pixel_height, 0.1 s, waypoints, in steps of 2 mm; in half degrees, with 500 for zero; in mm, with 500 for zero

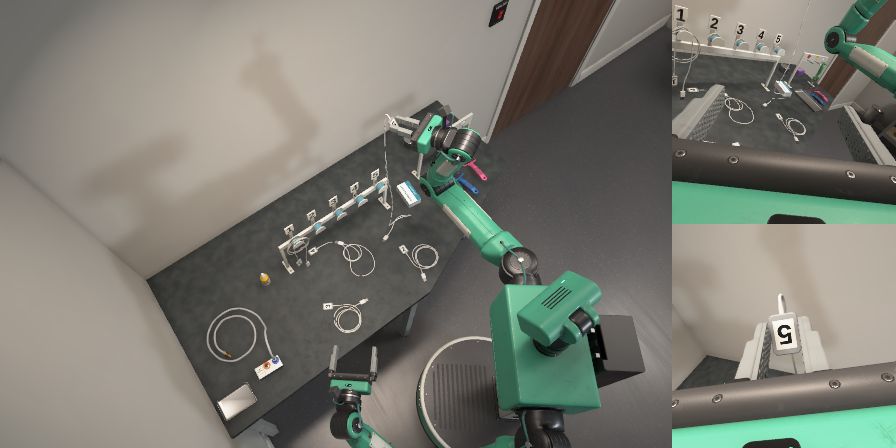R 112 1052 885, -84 15 52, 52 0 85, 27. L -29 1390 312, 13 7 99, 96 -26 -11, 110. Camera 2578, -5 88 47, 100 6 0

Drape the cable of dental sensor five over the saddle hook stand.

R395130748500500502496 L354350594500500500500
